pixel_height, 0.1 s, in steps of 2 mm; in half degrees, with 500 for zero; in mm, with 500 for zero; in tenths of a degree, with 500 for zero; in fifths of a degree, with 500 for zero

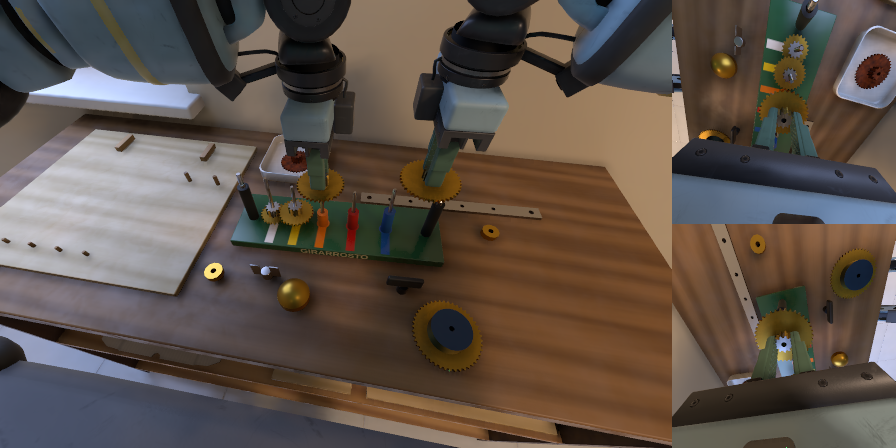R 128 241 275, -1 100 0, -11 0 -99, 20. L -24 263 292, 1 100 0, 12 0 99, 20. Base. Head 9 52. Camera 1194, 0 79 61, 100 0 0

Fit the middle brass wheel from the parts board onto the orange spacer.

R433168477500500500489 L318174464500500500489 B500500500 E499500
